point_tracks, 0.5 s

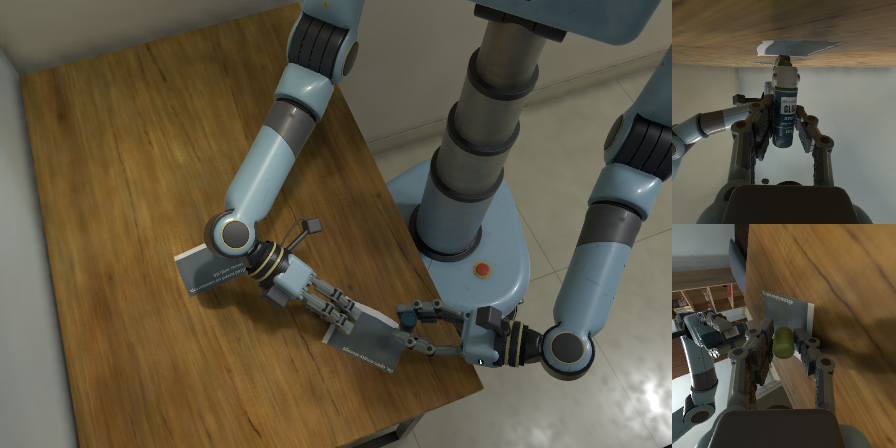R 14 154 928, 74 60 30, -48 15 87, 23. L 98 150 872, -93 -11 35, -27 85 -45, 19. Camera 1670, 0 -46 -89
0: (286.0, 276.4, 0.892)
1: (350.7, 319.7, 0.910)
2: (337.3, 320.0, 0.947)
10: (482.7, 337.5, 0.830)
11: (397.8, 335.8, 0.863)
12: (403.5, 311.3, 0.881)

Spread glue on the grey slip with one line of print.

0: (286.4, 276.8, 0.896)
1: (347.0, 320.2, 0.924)
2: (340.7, 320.2, 0.942)
10: (485.7, 335.3, 0.819)
11: (400.9, 327.4, 0.857)
12: (403.9, 314.5, 0.866)
